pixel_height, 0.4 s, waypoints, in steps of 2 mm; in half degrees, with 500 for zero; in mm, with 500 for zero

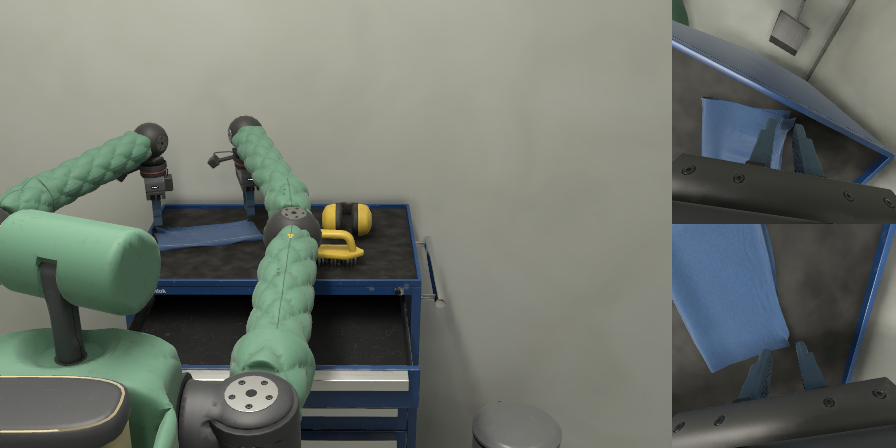R -232 828 2024, -1 100 8, -26 -8 96, 31. L -460 833 1964, 0 100 0, -24 0 97, 22. Camera 1836, 0 40 92, 100 1 0

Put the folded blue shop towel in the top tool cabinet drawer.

R236188536498428496527 L147190542500500500500
